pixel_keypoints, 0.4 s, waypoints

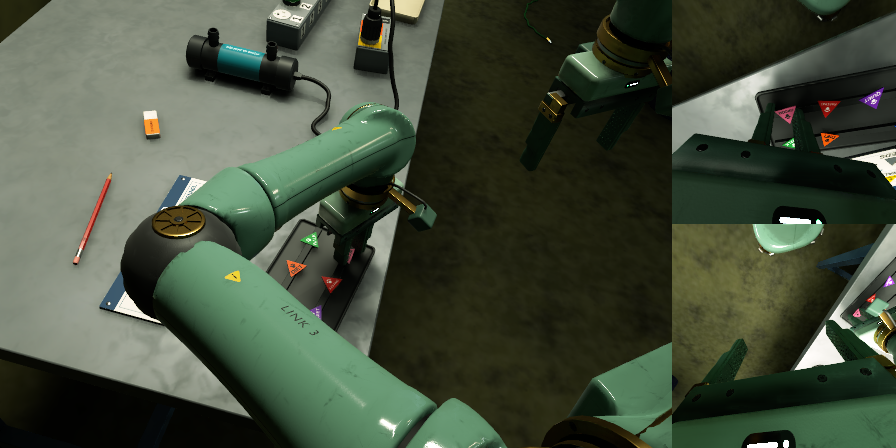R 277 -90 657, -12 64 76, -90 25 -35, 110. L 20 36 797, -12 64 76, -73 46 -51, 26. Camera 647, 12 -64 -76

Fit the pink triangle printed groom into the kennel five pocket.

R782253500 L517439477494537481515517479
